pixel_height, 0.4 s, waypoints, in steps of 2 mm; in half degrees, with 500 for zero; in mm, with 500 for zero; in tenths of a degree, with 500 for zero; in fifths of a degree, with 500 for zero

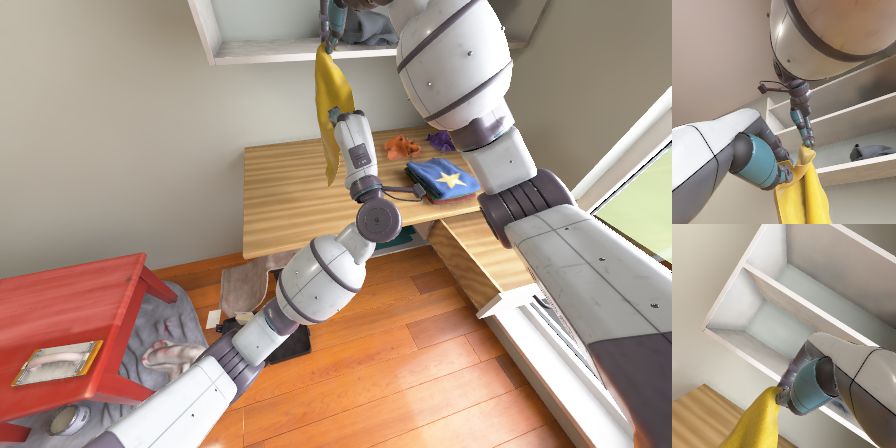R -18 84 691, -23 83 51, -31 -56 77, 0, tips 22 49 153, 26 66 155, 6 60 154. L 18 209 522, -23 9 97, 31 95 -1, 0, tips 21 -47 154, 30 -65 156, 5 -60 155. Base. Head 0 46. Camera 1350, 0 72 69, 100 0 0

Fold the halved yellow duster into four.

R324060613495472496500t503530487i503478490m500491495 L343125570478503499500t504466486i498523490m502510494 B500500500 E500500
